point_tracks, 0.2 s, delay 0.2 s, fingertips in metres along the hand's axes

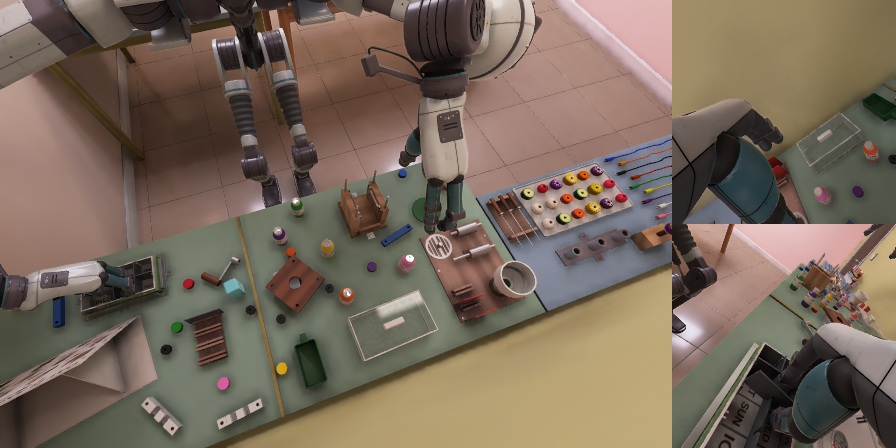R -533 156 727, 8 43 90, 94 -34 8, 13, tips 21 41 153, 30 75 155, 6 75 155. L 152 -60 544, 0 42 91, -27 -87 41, 119, tips 22 14 152, 30 -130 154, 6 -130 154. Base. Camera 767, 0 -42 -91
0: (71.7, 273.9, 0.619)
1: (107.7, 290.0, 0.726)
2: (121.5, 285.0, 0.729)
3 thumb: (0.021, 0.041, 0.153)
4 index: (0.030, 0.075, 0.155)
5 middle: (0.006, 0.075, 0.155)
10: (439.9, 146.2, 0.435)
11: (404.8, 159.4, 0.572)
12: (434.4, 223.1, 0.515)
13 thumb: (0.022, 0.014, 0.152)
14 index: (0.030, -0.130, 0.154)
15 middle: (0.006, -0.130, 0.154)
base: (0.000, 0.000, 0.000)

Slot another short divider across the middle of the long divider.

0: (71.7, 275.7, 0.616)
1: (107.3, 290.2, 0.724)
2: (121.0, 285.4, 0.727)
3 thumb: (0.021, 0.041, 0.154)
4 index: (0.029, 0.074, 0.154)
5 middle: (0.006, 0.076, 0.155)
10: (439.9, 146.2, 0.435)
11: (404.7, 159.5, 0.572)
12: (434.4, 223.1, 0.516)
